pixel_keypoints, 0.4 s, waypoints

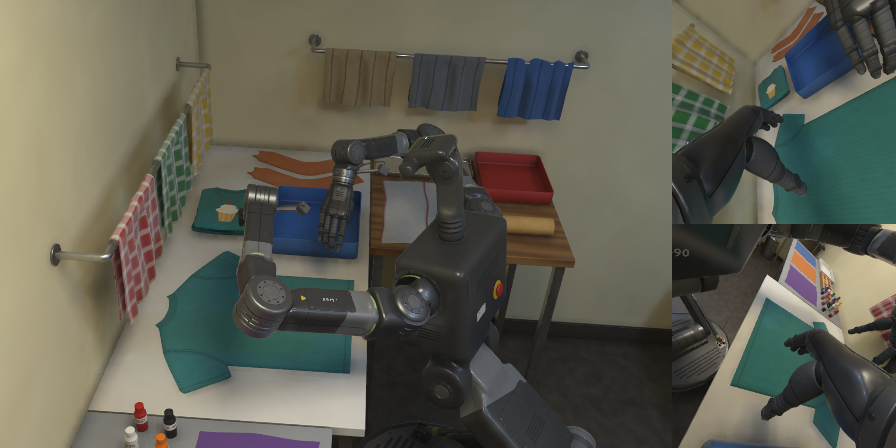R 14 30 1924, -5 84 55, -23 52 -82, 96, tips 15 -12 123, 21 106 124, 4 106 125, -13 107 122, -28 104 102. L -195 49 1806, -15 82 55, 12 57 -82, 96, tips 15 12 123, 21 -106 124, 4 -106 125, -13 -107 122, -28 -104 102. Base. Camera 1246, 4 -83 -55

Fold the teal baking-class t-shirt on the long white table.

R507464503509506500500536507t500513501i500486501m500486500r500486500l500492504 L421462520418538523416504515t500487501i500514501m500514500r500514500l500508504 B500500500
